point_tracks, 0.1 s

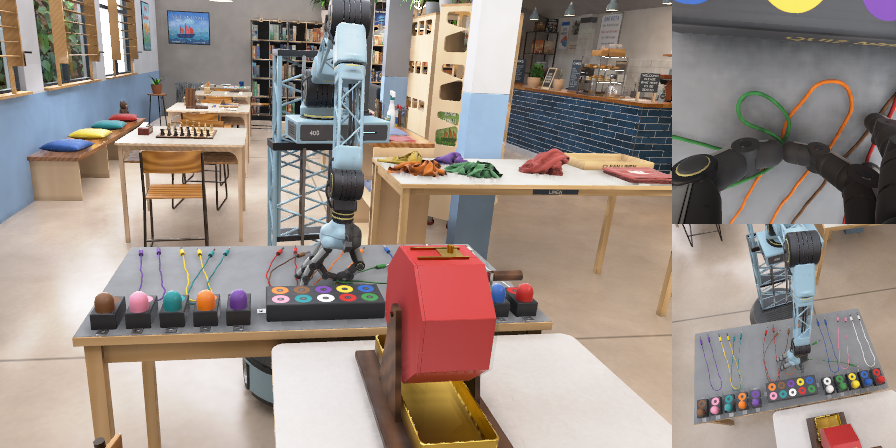R 0 155 1479, -10 94 34, -99 -4 -17, 0, tips 0 -12 158, 30 95 176, 0 7 161, -30 102 174. Base. Camera 614, 4 -95 -31
0: (339.2, 238.5, 1.439)
1: (338.4, 278.1, 1.481)
2: (331.4, 277.9, 1.478)
3: (0.000, -0.012, 0.158)
4: (0.030, 0.095, 0.176)
5: (0.000, 0.007, 0.161)
6: (-0.030, 0.102, 0.174)
base: (0.000, 0.000, 0.000)

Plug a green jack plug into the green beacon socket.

0: (337.8, 239.9, 1.439)
1: (338.0, 279.1, 1.483)
2: (331.0, 279.1, 1.480)
3: (0.000, -0.010, 0.155)
4: (0.030, 0.102, 0.172)
5: (0.000, 0.002, 0.155)
6: (-0.030, 0.112, 0.167)
